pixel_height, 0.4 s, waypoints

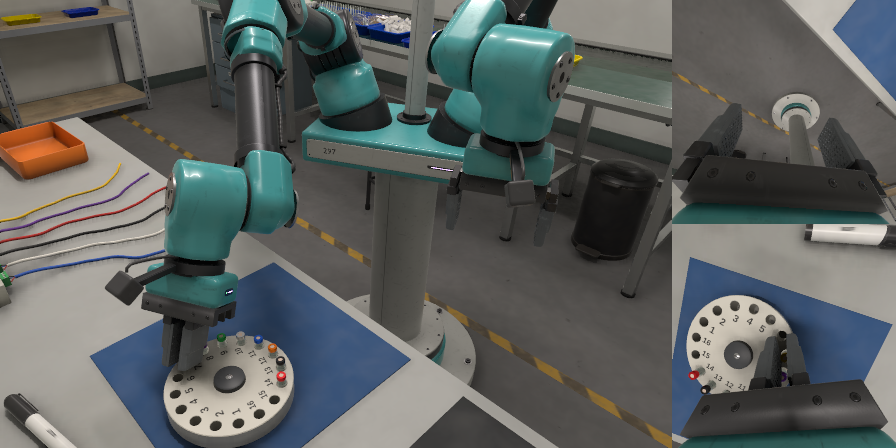R -182 457 438, -15 88 -45, -95 0 32, 11. L 198 337 543, 0 100 0, -93 0 36, 94. Camera 500, 0 53 85, 100 0 0

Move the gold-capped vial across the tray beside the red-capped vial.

R180335072500500500496 L495221162
